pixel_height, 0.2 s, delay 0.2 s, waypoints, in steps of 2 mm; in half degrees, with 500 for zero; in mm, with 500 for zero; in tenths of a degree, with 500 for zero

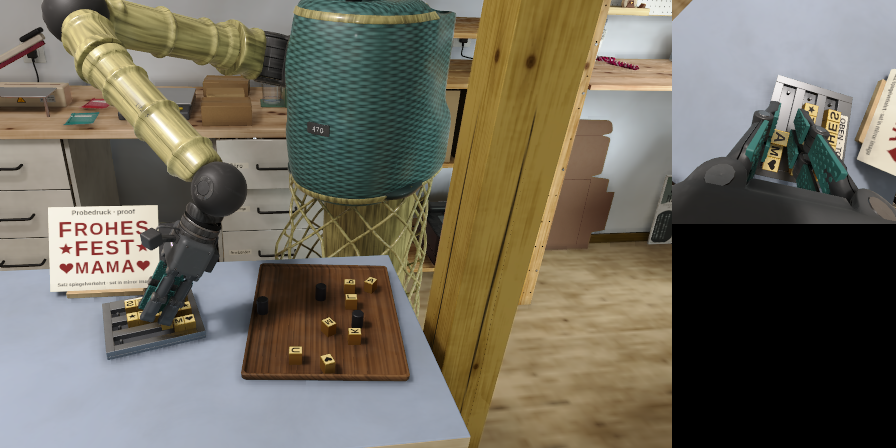R -273 552 719, -45 87 -20, -39 1 92, 21. Base. Camera 1460, 2 47 88, 100 -4 0

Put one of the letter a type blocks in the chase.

R160313446500501500479 B500500501
